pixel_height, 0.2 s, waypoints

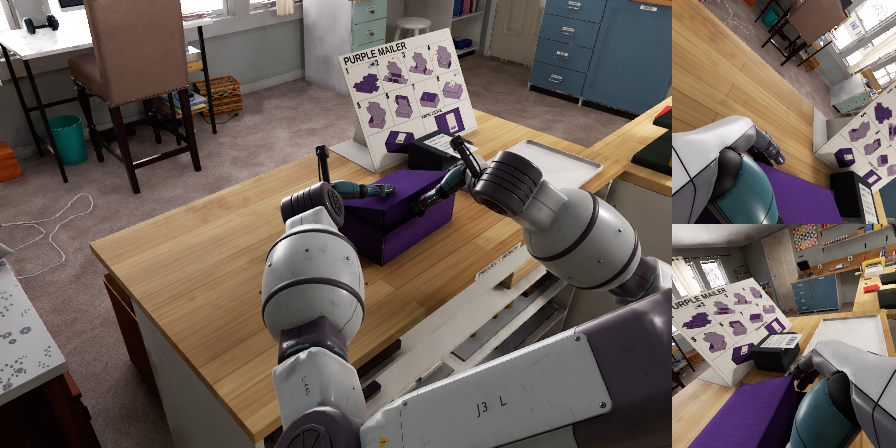R 203 553 920, -57 69 45, 60 -2 80, 118, tips 23 -9 152, 30 130 153, 6 130 155. L 62 563 931, 79 23 57, 60 -49 -63, 100, tips 21 2 154, 30 -118 155, 6 -119 154. Base. Camera 652, 0 57 82, 100 0 0

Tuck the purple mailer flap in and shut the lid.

R434189100500501501501t504499500i500501500m500500500 L366193086500500501499t498499500i500501500m499501500 B500500500
